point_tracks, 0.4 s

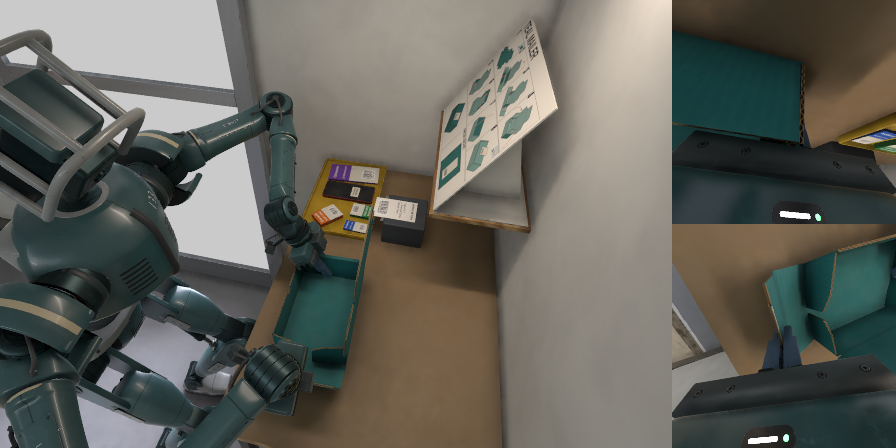R -76 296 761, 7 41 91, 19 -90 39, 2. L -22 116 1024, 49 68 54, 21 -69 69, 10. Base. Camera 1637, 0 -70 -72
0: (282.6, 375.4, 0.652)
1: (293.5, 385.7, 0.756)
2: (296.2, 373.3, 0.765)
10: (300.9, 237.4, 0.959)
11: (327.6, 264.2, 1.034)
12: (325.0, 273.2, 1.014)
base: (0.000, 0.000, 0.000)

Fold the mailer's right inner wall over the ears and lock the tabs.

0: (289.4, 339.6, 0.663)
1: (296.7, 365.9, 0.756)
2: (299.5, 355.4, 0.767)
10: (299.9, 241.7, 0.970)
11: (327.3, 267.6, 1.044)
12: (324.8, 276.2, 1.025)
